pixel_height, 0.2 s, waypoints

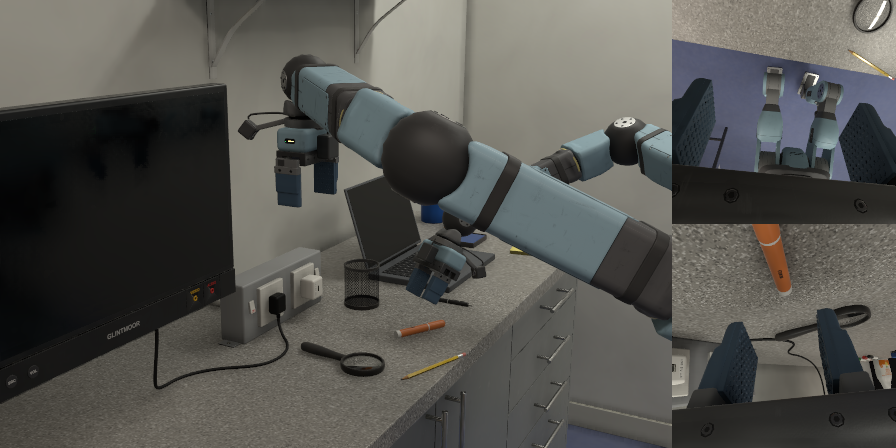R 177 560 1600, -47 84 -28, 51 0 -86, 47. L -45 269 1247, 0 100 0, 51 0 86, 94. Camera 648, 0 25 97, 100 1 0

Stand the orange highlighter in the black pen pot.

R421310048500500500500 L307191379
